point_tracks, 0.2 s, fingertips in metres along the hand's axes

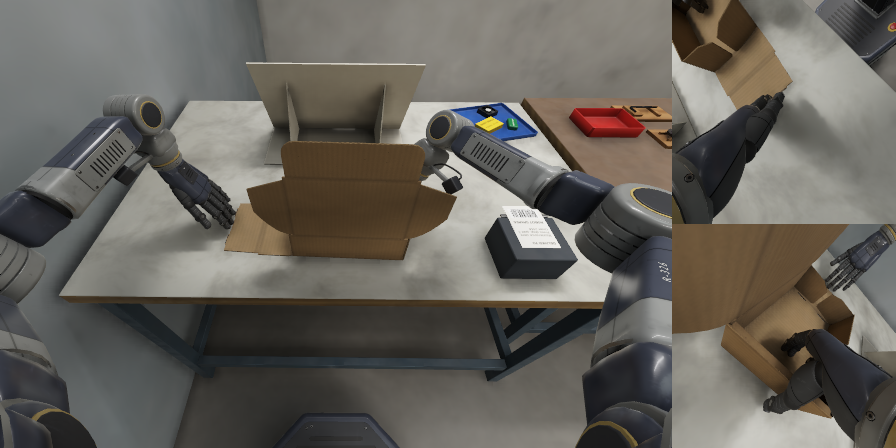R 126 -9 693, 11 64 76, -98 17 0, 81, tips 15 -3 125, 24 94 126, 7 91 125, -10 41 63, -22 39 57. L -350 -24 675, -50 54 68, -87 -35 -36, 27, tips 55 -104 74, 27 -144 96, 4 -149 106, -18 -145 98, -40 -123 85. Base. Head 0 50. Camera 1327, 0 -64 -77
0: (389.8, 181.6, 0.602)
1: (409.3, 215.6, 0.693)
2: (367.2, 223.0, 0.693)
3 thumb: (0.015, -0.003, 0.125)
4 index: (0.024, 0.094, 0.126)
5 middle: (0.007, 0.091, 0.125)
6 ring: (-0.010, 0.041, 0.063)
7 little: (-0.022, 0.039, 0.057)
10: (191.7, 178.9, 0.594)
11: (172.3, 208.7, 0.667)
12: (193.9, 216.0, 0.684)
13 thumb: (0.055, -0.104, 0.074)
14 index: (0.027, -0.144, 0.096)
15 middle: (0.004, -0.149, 0.106)
16 ring: (-0.018, -0.145, 0.098)
17 little: (-0.040, -0.123, 0.085)
base: (0.000, 0.000, 0.000)
head: (0.002, 0.871)

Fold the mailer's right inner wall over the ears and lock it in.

0: (387.9, 184.9, 0.608)
1: (407.8, 217.9, 0.698)
2: (368.2, 225.6, 0.700)
3 thumb: (0.015, 0.003, 0.126)
4 index: (0.024, 0.092, 0.126)
5 middle: (0.007, 0.091, 0.126)
6 ring: (-0.010, 0.041, 0.064)
7 little: (-0.021, 0.039, 0.058)
10: (192.2, 177.4, 0.592)
11: (172.1, 207.2, 0.665)
12: (194.7, 215.0, 0.682)
15 middle: (0.004, -0.154, 0.101)
16 ring: (-0.018, -0.144, 0.097)
